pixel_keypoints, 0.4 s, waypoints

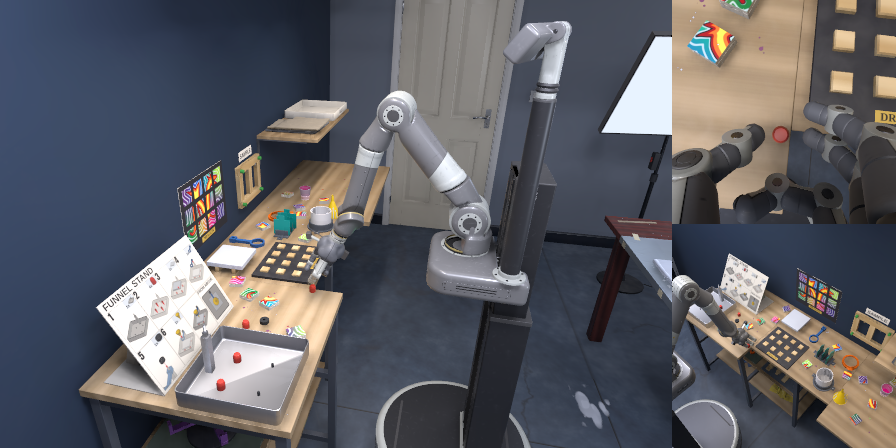R -81 185 1660, -47 76 44, 16 -42 89, 40, tips 0 -33 176, 30 29 178, 0 31 178, -30 -25 119. Base. Camera 951, 1 -90 -43

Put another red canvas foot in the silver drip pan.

R492555511475595514479584508t500500500i500500501m500500500r500500501 B500500500
